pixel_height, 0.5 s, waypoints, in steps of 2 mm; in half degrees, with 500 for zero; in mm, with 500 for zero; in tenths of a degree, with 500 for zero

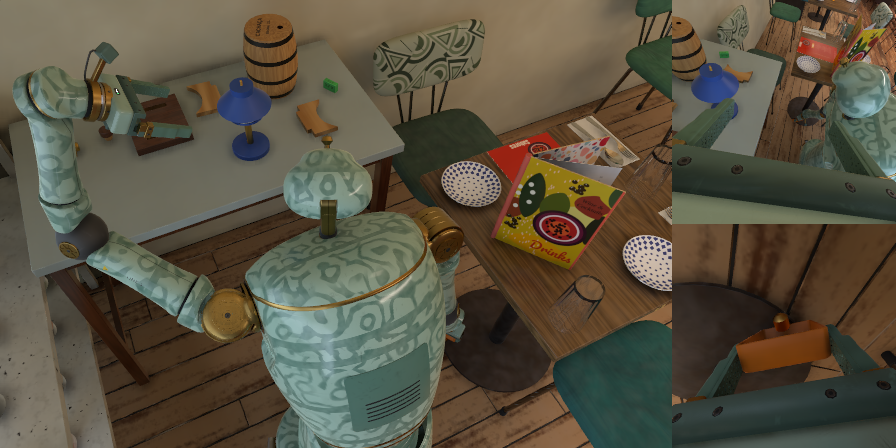R 413 1734 805, 12 97 19, -85 1 53, 90. L -287 665 741, 74 52 42, 49 1 -87, 110. Base. Camera 1850, 1 81 59, 100 -2 0

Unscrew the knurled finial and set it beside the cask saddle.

R445333058499477501490 L172110592 B500500500
